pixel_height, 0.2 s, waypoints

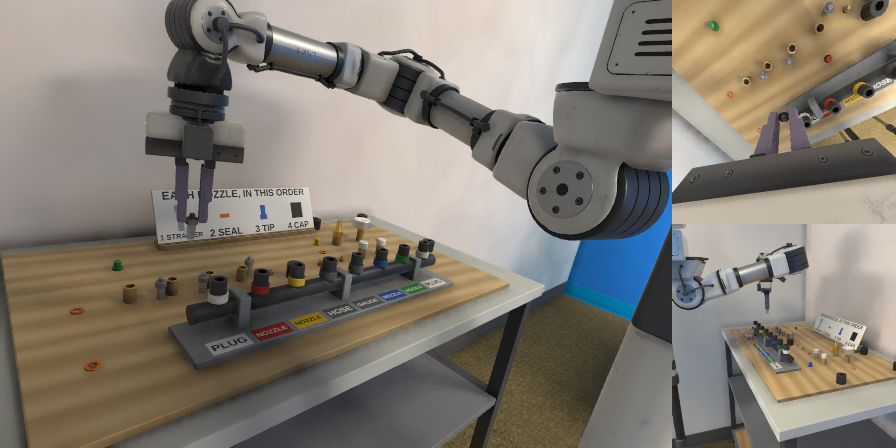R -166 153 496, -1 100 1, 93 1 36, 15. Base. Camera 312, 4 28 96, 99 -14 0

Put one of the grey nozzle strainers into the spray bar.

R236218159499496499496 B500500500
